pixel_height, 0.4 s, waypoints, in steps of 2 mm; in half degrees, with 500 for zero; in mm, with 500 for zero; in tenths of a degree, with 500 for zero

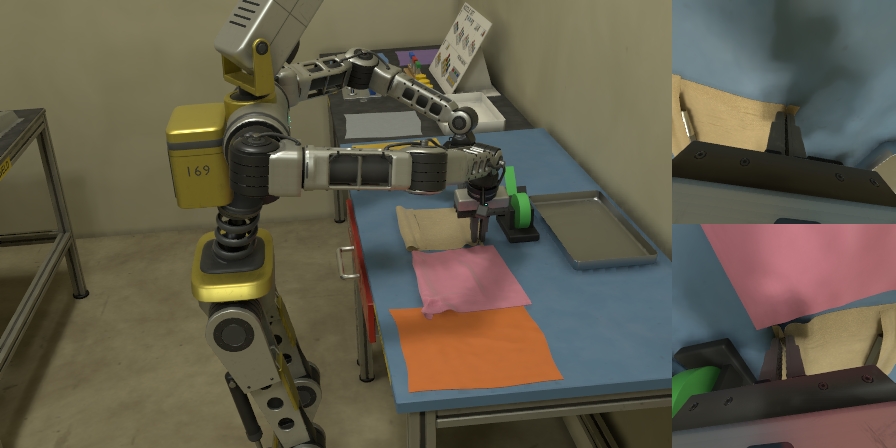R 276 818 1562, -1 98 21, -100 0 -7, 7. L 272 818 1734, 1 99 -17, 100 0 7, 2. Base. Camera 1713, -3 44 90, 100 6 0

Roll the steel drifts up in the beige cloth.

R472227458500500500501 L459196458501500499499
